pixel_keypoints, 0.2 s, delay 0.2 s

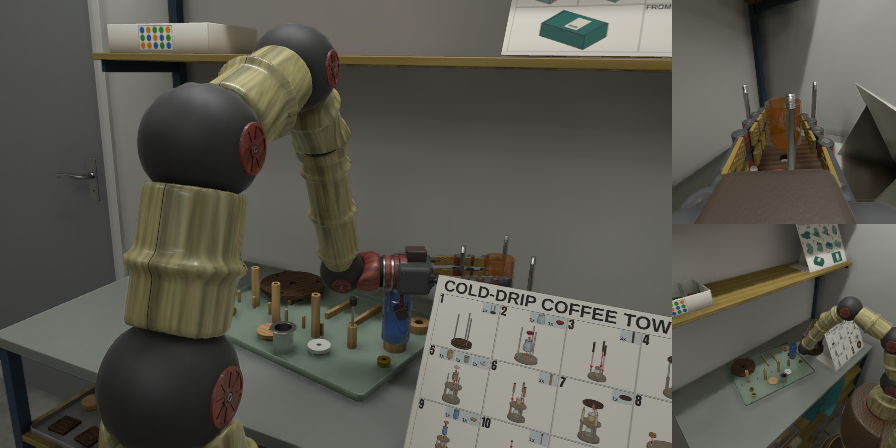R 288 93 964, 100 3 -2, -3 28 -96, 52. Base. Camera 1397, 2 -96 -28

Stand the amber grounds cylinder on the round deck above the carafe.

R590582504650575499660594509 B500500500
